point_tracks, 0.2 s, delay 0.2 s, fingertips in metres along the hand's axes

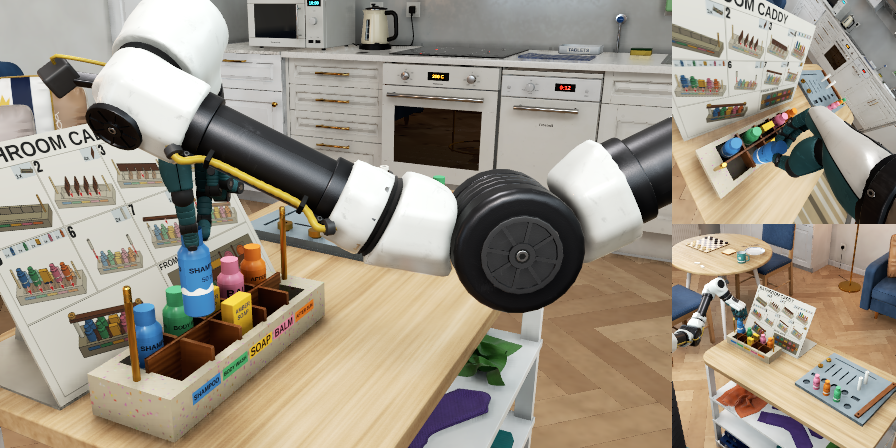R -147 7 715, 1 95 32, -4 -32 95, 14, tips 15 31 125, 24 61 126, 7 58 125, -10 43 56, -22 42 51. Base. Camera 429, -1 -95 -32
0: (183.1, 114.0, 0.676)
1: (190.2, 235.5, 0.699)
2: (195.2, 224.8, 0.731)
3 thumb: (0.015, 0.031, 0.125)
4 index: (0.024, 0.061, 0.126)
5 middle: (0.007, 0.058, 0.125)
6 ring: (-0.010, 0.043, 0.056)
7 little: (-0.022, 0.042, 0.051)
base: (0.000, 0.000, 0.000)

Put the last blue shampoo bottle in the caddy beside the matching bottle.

0: (165.0, 142.2, 0.660)
1: (172.6, 263.3, 0.688)
2: (176.0, 256.0, 0.707)
3 thumb: (0.017, 0.044, 0.121)
4 index: (0.022, 0.053, 0.123)
5 middle: (0.006, 0.053, 0.122)
6 ring: (-0.010, 0.042, 0.056)
7 little: (-0.021, 0.041, 0.052)
